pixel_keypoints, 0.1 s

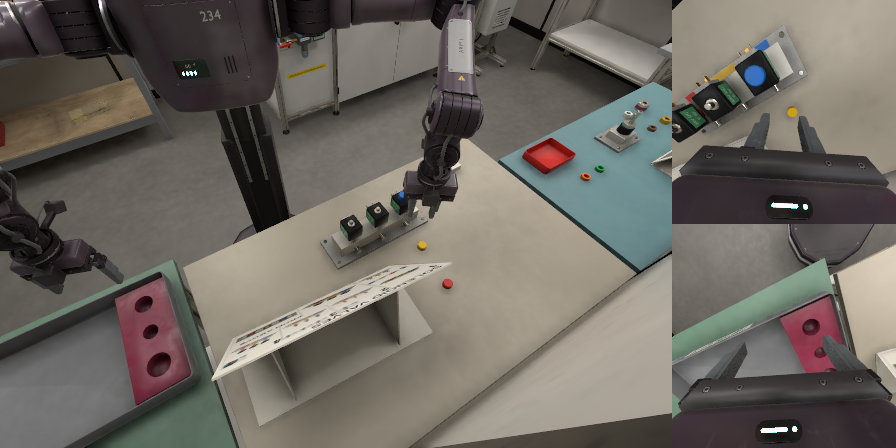R -517 122 686, 1 58 81, 98 -16 10, 110. L 211 -29 817, 2 58 82, 100 6 -7, 41. Base. Camera 1620, -2 -58 -81

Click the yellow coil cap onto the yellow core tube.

R211542500 L598458518600506514576503516 B500500500
